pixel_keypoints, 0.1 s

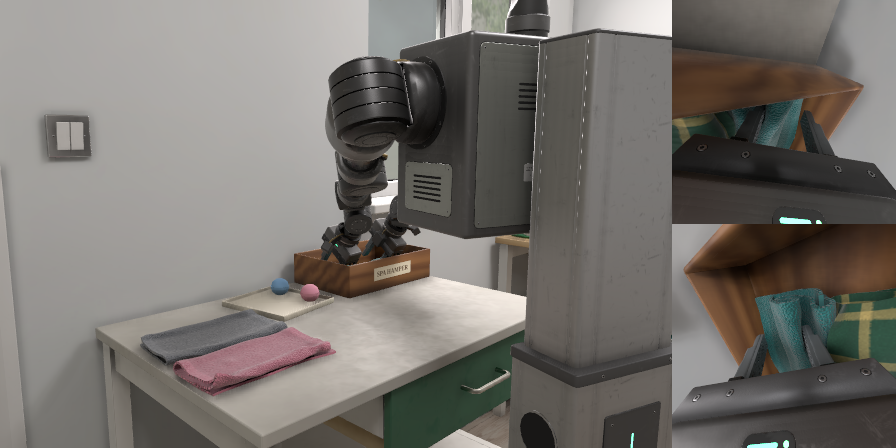R 108 106 1689, -42 71 56, 54 70 -47, 50. L -19 125 1569, -36 70 62, -54 -69 47, 50. Base. Camera 410, 0 -99 -15

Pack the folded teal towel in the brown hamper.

R554507500527536501542564499 L507519499484548501499579499 B500500500
